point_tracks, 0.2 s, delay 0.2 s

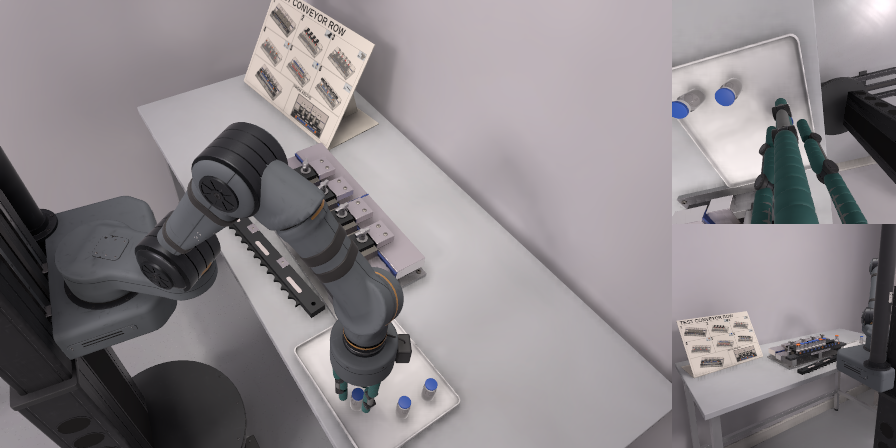R 39 296 896, -1 66 75, -48 65 -58, 36. Base. Camera 1746, 1 -66 -75
0: (360.6, 361.0, 0.806)
1: (364.2, 379.2, 0.913)
2: (349.7, 406.3, 0.880)
base: (0.000, 0.000, 0.000)

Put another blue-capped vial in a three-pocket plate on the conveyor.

0: (360.7, 361.1, 0.806)
1: (361.8, 383.6, 0.907)
2: (352.3, 401.5, 0.886)
